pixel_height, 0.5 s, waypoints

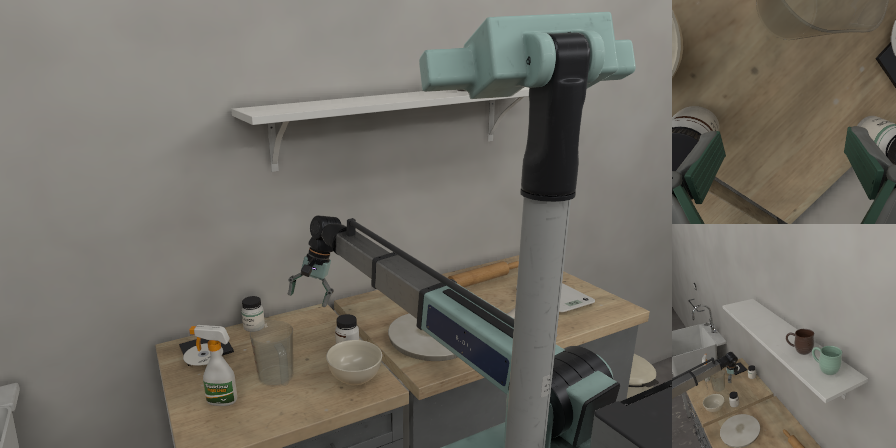R -118 715 1383, -29 95 -9, -93 -26 27, 96. Camera 890, -2 33 94, 100 5 0

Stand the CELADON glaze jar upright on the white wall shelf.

R289294174482566526500
